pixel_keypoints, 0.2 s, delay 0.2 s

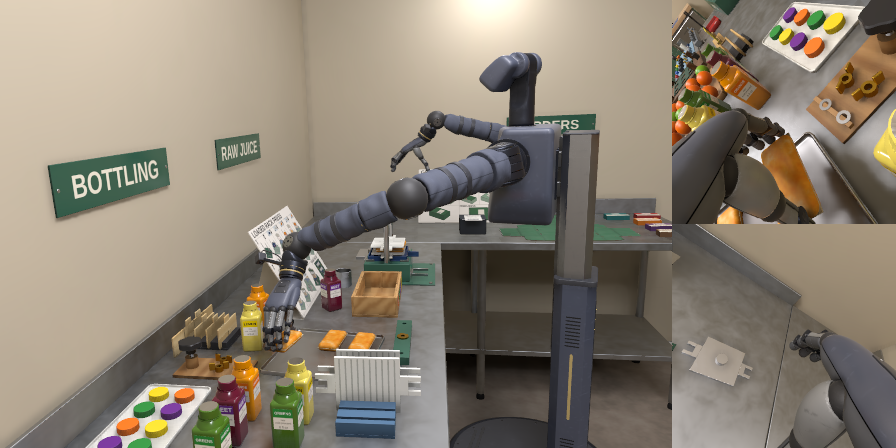R 299 -216 2124, 5 98 20, -94 -3 35, 96, tips 15 -24 116, 21 118 117, 4 118 118, -13 119 114, -27 114 95. L -132 269 1267, 11 98 18, 40 -21 89, 95, tips 15 8 124, 21 -103 125, 4 -102 126, -12 -101 122, -28 -96 106. Base. Camera 1414, -5 -98 -21

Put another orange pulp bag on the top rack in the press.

R572373524587417522560416526t500500500m500500499r500500500l499502498 L445538533463598523439617540t499490502i500506502m500502500r500502500l500499499 B500500500
